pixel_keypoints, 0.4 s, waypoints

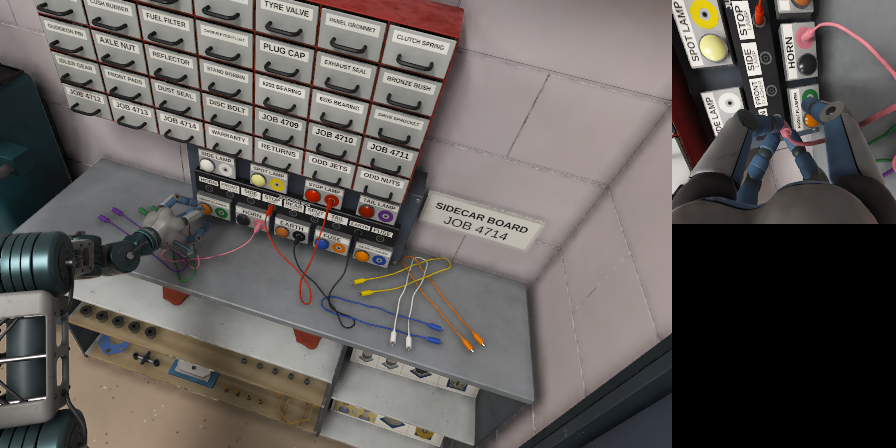R -368 -33 1107, 36 -41 84, -85 22 47, 7, tips 0 -13 157, 45 0 165, 0 13 156, -21 0 158. Base. Camera 1644, 14 -70 -70

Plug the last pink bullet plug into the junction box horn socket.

R331493535364462530360465527t500528482i500500500m500458463r500500500 B500500500
